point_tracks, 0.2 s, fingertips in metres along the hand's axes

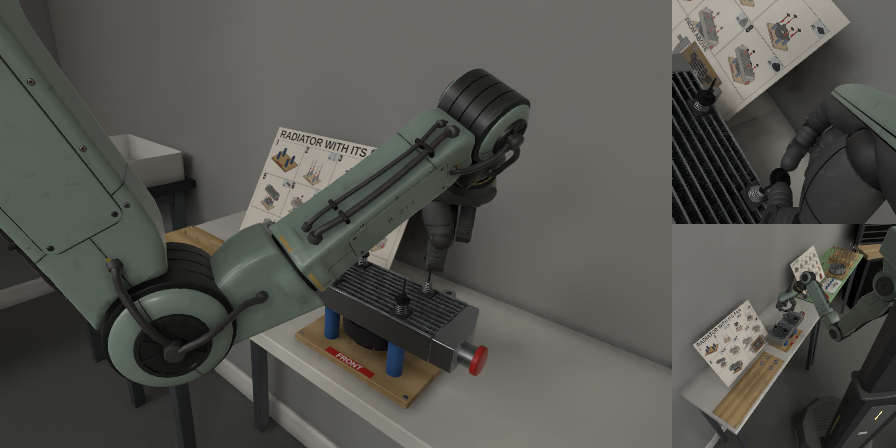R 145 55 618, -3 92 40, 23 -38 90, 6, tips 23 37 129, 24 71 131, 8 53 81, -13 49 72. Base. Camera 445, 4 -92 -39
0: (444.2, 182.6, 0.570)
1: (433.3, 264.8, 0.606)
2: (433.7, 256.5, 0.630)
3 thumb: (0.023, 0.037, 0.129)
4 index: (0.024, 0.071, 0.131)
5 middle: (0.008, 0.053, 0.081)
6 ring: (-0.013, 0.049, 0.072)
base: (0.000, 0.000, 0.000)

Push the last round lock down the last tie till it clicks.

0: (442.5, 194.5, 0.577)
1: (431.9, 274.1, 0.616)
2: (432.2, 267.6, 0.634)
3 thumb: (0.023, 0.043, 0.127)
4 index: (0.025, 0.066, 0.129)
5 middle: (0.008, 0.053, 0.079)
6 ring: (-0.013, 0.050, 0.070)
